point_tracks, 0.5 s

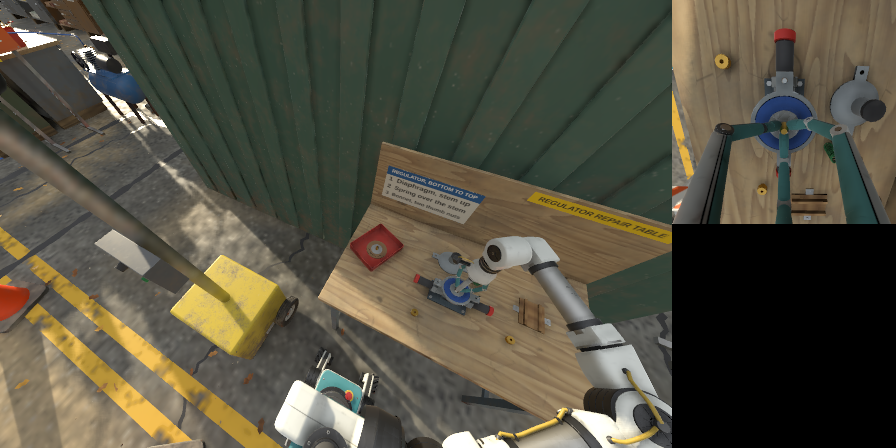R 464 244 846, 1 58 82, 84 -45 31, 8, tips 0 -10 198, 9 5 198, -9 5 198. Base. Camera 943, -1 -58 -82
0: (473.9, 275.1, 0.748)
1: (455.5, 289.5, 0.841)
2: (460.4, 285.5, 0.850)
3: (0.000, -0.010, 0.198)
4: (0.009, 0.005, 0.198)
5: (-0.009, 0.005, 0.198)
base: (0.000, 0.000, 0.000)

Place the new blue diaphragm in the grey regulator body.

0: (473.8, 275.2, 0.747)
1: (455.9, 289.2, 0.841)
2: (459.9, 286.0, 0.848)
3: (0.000, -0.011, 0.198)
4: (0.009, 0.006, 0.198)
5: (-0.010, 0.005, 0.199)
